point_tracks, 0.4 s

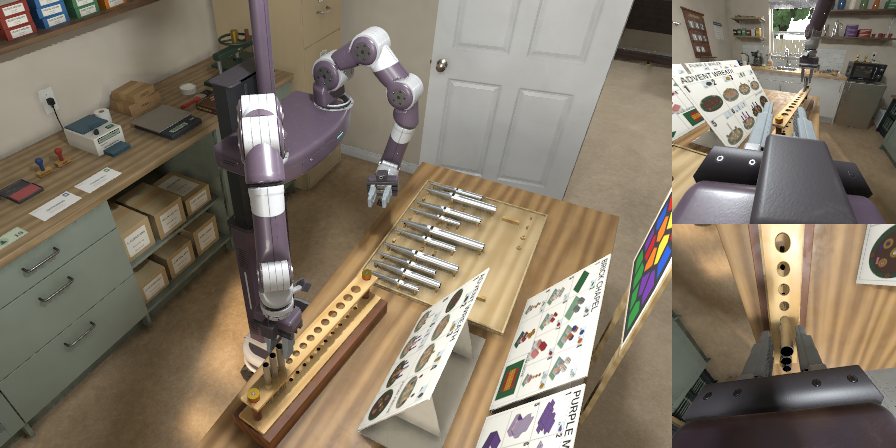R -127 283 1131, -2 81 58, 89 28 -35, 33. L 122 -66 1463, -24 55 -80, -96 -4 26, 31. Base. Camera 1147, 0 -77 -63
0: (276.6, 309.7, 1.061)
1: (269.3, 342.9, 1.141)
2: (289.2, 351.4, 1.122)
10: (383.0, 180.9, 1.559)
11: (367.8, 200.4, 1.470)
12: (385.0, 200.9, 1.456)
base: (0.000, 0.000, 0.000)

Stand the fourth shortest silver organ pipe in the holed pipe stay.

0: (276.1, 303.0, 1.047)
1: (268.8, 336.9, 1.127)
2: (289.0, 345.4, 1.108)
10: (382.0, 183.4, 1.558)
11: (370.4, 205.8, 1.469)
12: (386.8, 206.4, 1.461)
